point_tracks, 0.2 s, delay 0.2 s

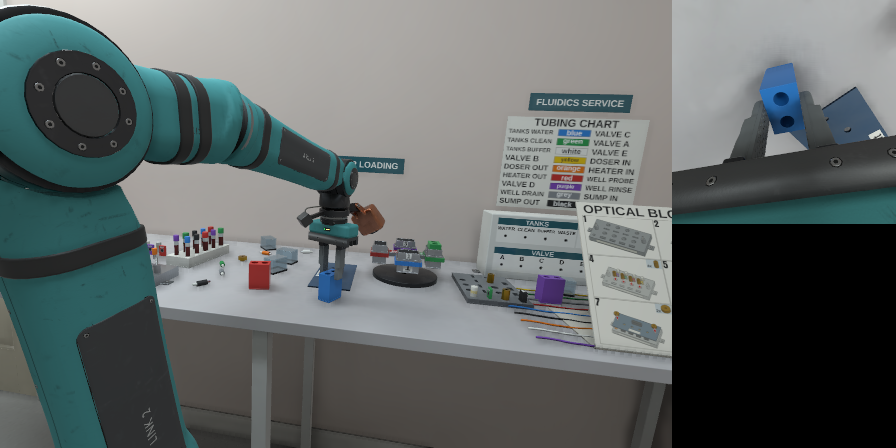R -12 115 788, -6 98 17, -81 -14 56, 32. Base. Camera 312, 5 -98 -17
0: (332.7, 221.4, 0.768)
1: (339.0, 273.8, 0.774)
2: (321.3, 268.9, 0.803)
base: (0.000, 0.000, 0.000)

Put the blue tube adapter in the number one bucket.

0: (333.2, 212.9, 0.765)
1: (338.5, 265.3, 0.772)
2: (322.6, 261.1, 0.798)
